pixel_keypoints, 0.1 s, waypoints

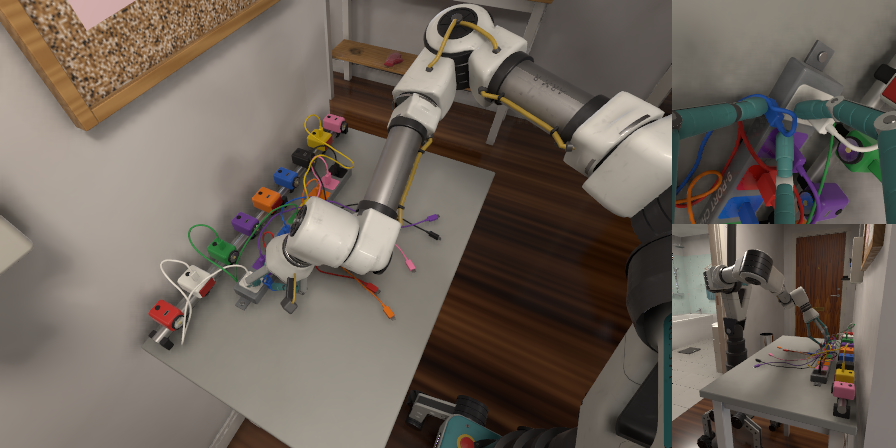R -142 111 744, -42 35 84, -77 -62 -13, 23, tips 0 -22 201, 14 9 200, -14 9 200. Base. Camera 681, -4 -62 -79

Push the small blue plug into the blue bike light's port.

R446556500434586498423573501t500510498i500500500m500499500 B500500500
